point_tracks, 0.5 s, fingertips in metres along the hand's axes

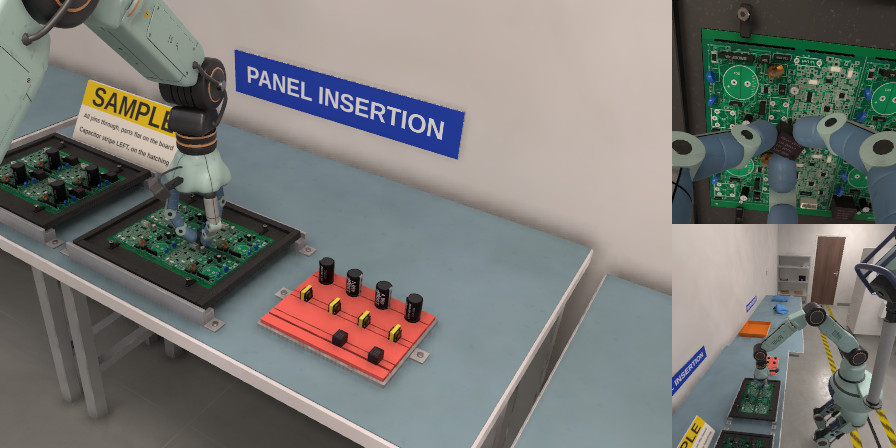R -213 15 1097, -4 87 50, -55 -44 71, 13, tips 0 -14 145, 14 7 146, -13 6 146. Base. Camera 682, 4 -84 -54
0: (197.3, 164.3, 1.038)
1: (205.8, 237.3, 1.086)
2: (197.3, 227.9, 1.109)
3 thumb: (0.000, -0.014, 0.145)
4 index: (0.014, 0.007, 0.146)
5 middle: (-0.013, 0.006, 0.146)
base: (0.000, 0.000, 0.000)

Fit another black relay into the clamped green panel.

0: (174.7, 159.2, 1.078)
1: (183.4, 227.7, 1.132)
2: (174.9, 223.7, 1.142)
3 thumb: (0.000, -0.011, 0.144)
4 index: (0.007, 0.004, 0.143)
5 middle: (-0.005, 0.003, 0.143)
